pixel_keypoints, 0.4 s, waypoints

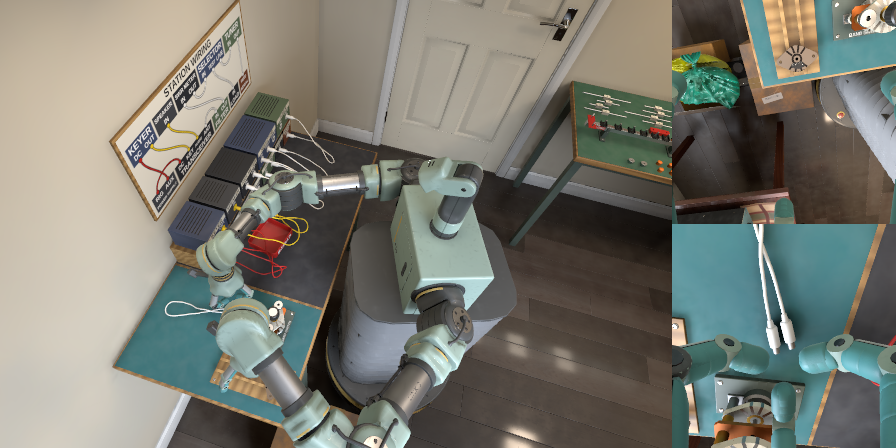R -302 210 1157, -6 56 83, 63 -62 47, 25, tips 0 -20 132, 18 10 133, -18 10 133. L -163 301 850, -5 56 83, -5 -83 55, 142, tips 0 82 147, 71 -41 147, -71 -41 147. Base. Camera 1190, 5 -56 -83

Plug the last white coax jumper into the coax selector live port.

R391589551396623548401607546t500499500i500500500m500500500 L416684500425654500421770500 B500500500
